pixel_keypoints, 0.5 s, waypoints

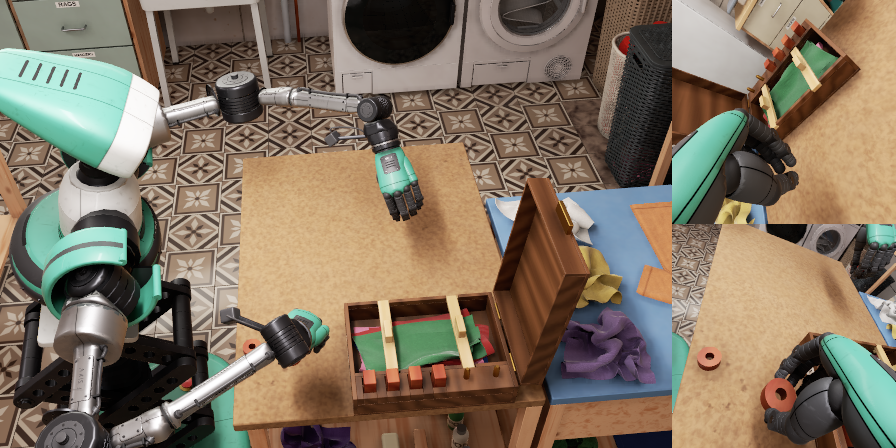R -82 229 1282, -15 66 74, 36 -66 66, 31, tips 15 23 124, 22 69 126, 4 69 125, -12 63 121, -28 65 110. L 132 -25 1495, 28 71 65, -11 -65 75, 4, tips 15 -38 125, 21 -56 125, 4 -56 125, -12 -57 121, -27 -59 109. Base. Camera 1171, -4 -72 -70

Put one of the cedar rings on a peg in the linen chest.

R486633485473694496487674485t503518496i499488497m500495499r500500500l500501500 L547417500560475502562487498t500500500i500500500m500500500r500500500l500500500 B500500500
